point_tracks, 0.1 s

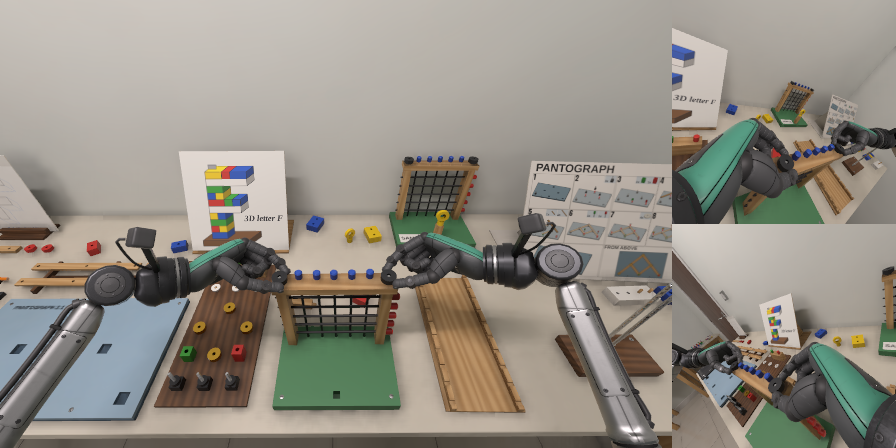R 98 84 470, -86 51 6, -31 -61 73, 8, tips 16 30 123, 16 64 126, 7 44 63, -10 41 57, -22 41 52. L -94 88 468, 89 42 15, -17 63 -75, 11, tips 17 -28 124, 15 -63 125, 6 -44 63, -9 -41 56, -22 -41 51. Base. Head 0 35. Camera 1355, 0 -77 -64
0: (458.0, 237.4, 0.463)
1: (398.1, 280.3, 0.459)
2: (390.2, 267.7, 0.480)
3: (0.016, 0.030, 0.123)
4: (0.016, 0.064, 0.126)
5: (0.007, 0.044, 0.063)
6: (-0.010, 0.041, 0.057)
7: (-0.022, 0.041, 0.052)
10: (208.9, 246.5, 0.450)
11: (275.4, 283.8, 0.457)
12: (281.4, 269.2, 0.480)
13: (0.017, -0.028, 0.124)
14: (0.015, -0.063, 0.125)
15: (0.006, -0.044, 0.063)
16: (-0.009, -0.041, 0.056)
17: (-0.022, -0.041, 0.051)
base: (0.000, 0.000, 0.000)
head: (0.002, 0.616)

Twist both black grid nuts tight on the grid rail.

0: (455.8, 237.1, 0.464)
1: (396.5, 280.7, 0.459)
2: (388.3, 267.6, 0.481)
3: (0.016, 0.029, 0.123)
4: (0.016, 0.066, 0.126)
5: (0.007, 0.044, 0.064)
7: (-0.022, 0.040, 0.052)
10: (208.0, 246.9, 0.450)
11: (274.7, 284.0, 0.457)
12: (280.9, 268.9, 0.481)
13: (0.017, -0.027, 0.124)
14: (0.015, -0.064, 0.124)
17: (-0.021, -0.041, 0.052)
